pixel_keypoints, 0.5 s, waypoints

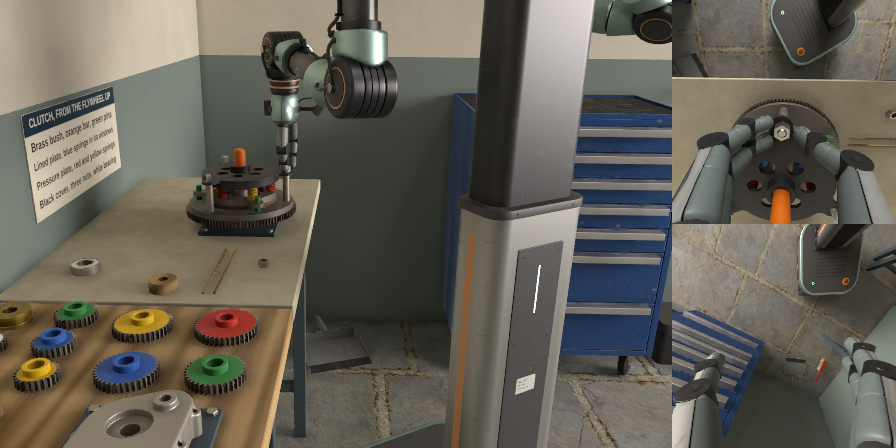R 418 -292 1563, -1 95 33, -88 15 -46, 126, tips 0 -75 146, 12 74 147, -12 74 147. L -107 -130 1345, -1 94 35, -7 34 -94, 23, tips 0 20 145, 12 -20 147, -12 -20 147. Base. Camera 455, 1 -95 -32

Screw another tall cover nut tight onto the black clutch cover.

R672248500t500500500i500500500m500500500 L451324503461410509441406494t500500500i500500500m500500500 B500500500
